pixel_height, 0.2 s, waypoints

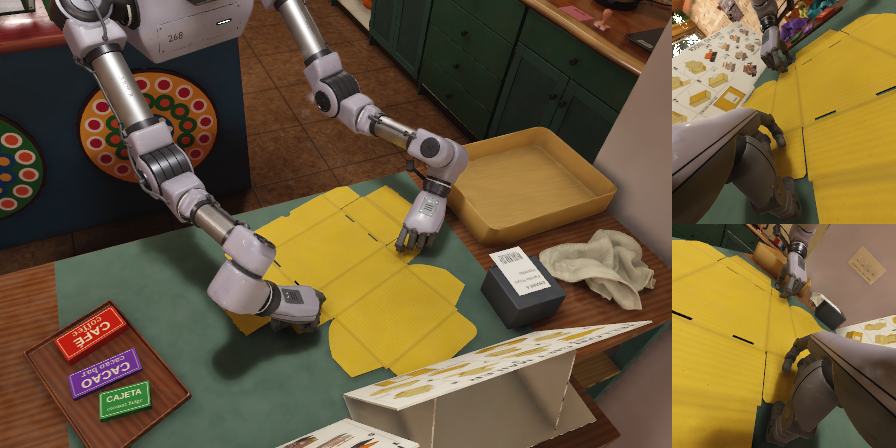R -27 887 578, 9 100 3, 93 -9 37, 26, tips 15 17 109, 23 73 110, 5 44 74, -11 40 66, -27 37 59. L 219 888 796, -3 100 -7, 47 8 88, 26, tips 15 -18 108, 23 -73 109, 5 -43 75, -11 -40 66, -27 -38 60. Base. Camera 888, 4 72 69, 100 -5 0

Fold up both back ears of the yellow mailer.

R300319001500500500485t502507499i500500500m500500500r500500500l500500500 L407244000500500501485t502494499i500500500m500500501r500500500l500500500 B500500500
